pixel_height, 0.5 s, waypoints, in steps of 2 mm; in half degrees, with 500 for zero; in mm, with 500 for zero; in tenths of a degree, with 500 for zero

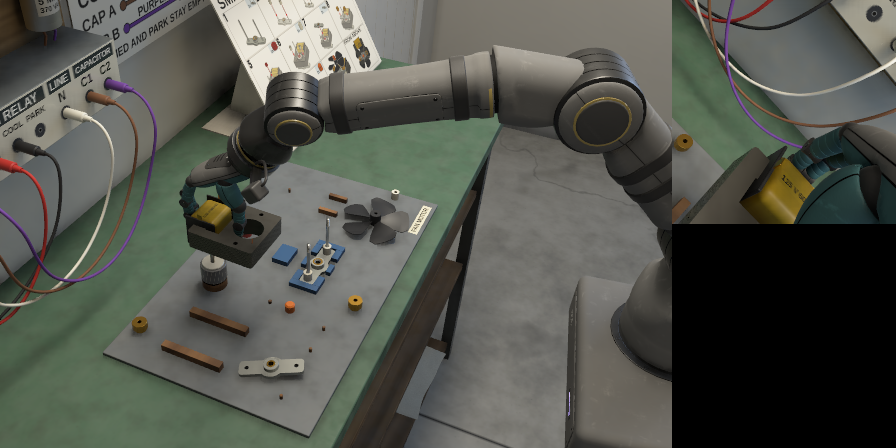R -134 591 716, 0 100 0, -91 0 41, 49, tips 13 8 105, 17 69 105, 3 70 105. Base. Camera 1608, 2 63 77, 100 -3 0

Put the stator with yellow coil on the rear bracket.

R268194504500501499485t502534492i500478496m500487497 B500500500
